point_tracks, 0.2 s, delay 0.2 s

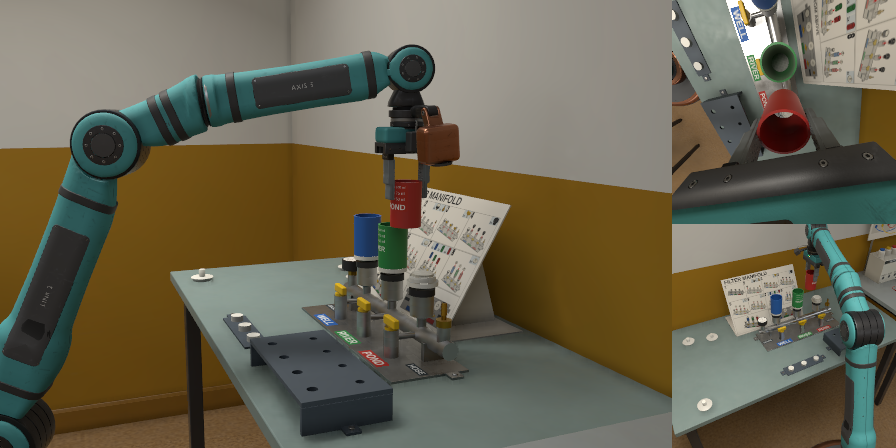R 131 -59 1262, 0 99 17, 93 -6 36, 57. Camera 439, 0 -99 -16
0: (406.5, 126.3, 1.242)
1: (386.7, 192.2, 1.249)
2: (423.5, 190.4, 1.276)

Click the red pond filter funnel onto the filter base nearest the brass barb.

0: (423.9, 164.2, 1.204)
1: (406.1, 231.8, 1.212)
2: (438.9, 229.4, 1.235)
